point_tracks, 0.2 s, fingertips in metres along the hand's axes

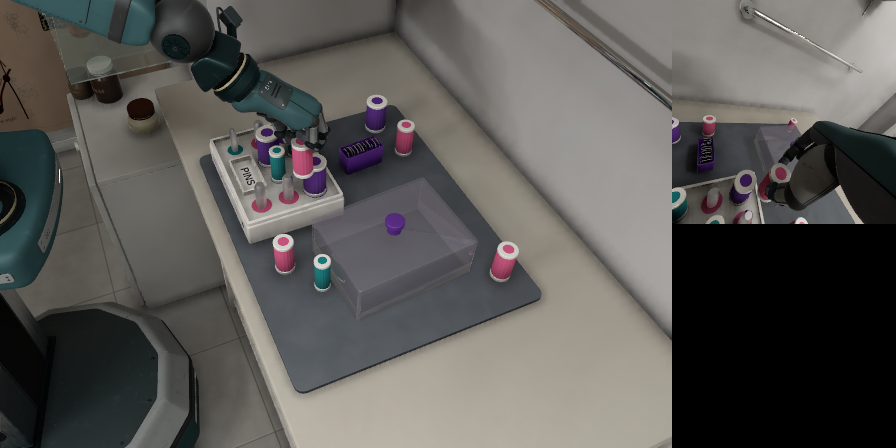R -49 -119 879, 9 43 90, 93 27 -23, 14, tips 16 27 124, 16 67 125, 7 45 64. Base. Camera 773, 1 -65 -76
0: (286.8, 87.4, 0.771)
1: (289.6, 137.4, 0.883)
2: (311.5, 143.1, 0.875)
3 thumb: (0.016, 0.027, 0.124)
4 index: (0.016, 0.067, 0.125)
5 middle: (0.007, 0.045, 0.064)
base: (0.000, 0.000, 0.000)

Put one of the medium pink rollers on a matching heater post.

0: (250.0, 86.5, 0.768)
1: (261.0, 138.0, 0.878)
2: (274.0, 141.6, 0.873)
3 thumb: (0.016, 0.036, 0.122)
4 index: (0.017, 0.059, 0.123)
